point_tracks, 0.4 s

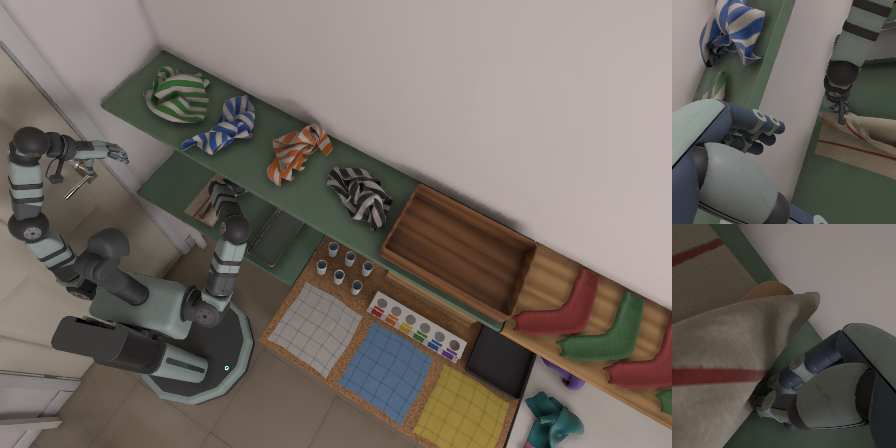R -371 -146 1610, -7 41 91, 46 -80 40, 0, tips 14 33 106, 18 42 105, 7 42 106, -10 38 102. L -655 -166 1105, -9 36 93, -86 43 -25, 81, tips 13 10 103, 18 -89 104, 3 -90 105, -11 -90 102. Base. Camera 1431, 6 -42 -91
0: (242.2, 172.8, 1.501)
1: (245.2, 189.9, 1.606)
2: (247.8, 186.2, 1.614)
3: (0.014, 0.033, 0.106)
4: (0.018, 0.042, 0.105)
5: (0.007, 0.042, 0.106)
6: (-0.010, 0.038, 0.102)
10: (86.0, 142.3, 0.993)
11: (89.3, 172.3, 1.092)
12: (124.8, 158.4, 1.117)
13: (0.013, 0.010, 0.103)
14: (0.018, -0.089, 0.104)
15: (0.003, -0.090, 0.105)
16: (-0.011, -0.090, 0.102)
base: (0.000, 0.000, 0.000)

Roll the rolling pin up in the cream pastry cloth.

0: (242.4, 170.1, 1.481)
1: (245.4, 187.6, 1.586)
2: (248.1, 183.9, 1.594)
3: (0.017, 0.067, 0.087)
4: (0.015, 0.022, 0.096)
5: (0.004, 0.032, 0.100)
6: (-0.010, 0.039, 0.102)
10: (86.1, 142.2, 0.993)
11: (89.4, 172.2, 1.092)
12: (124.9, 158.4, 1.118)
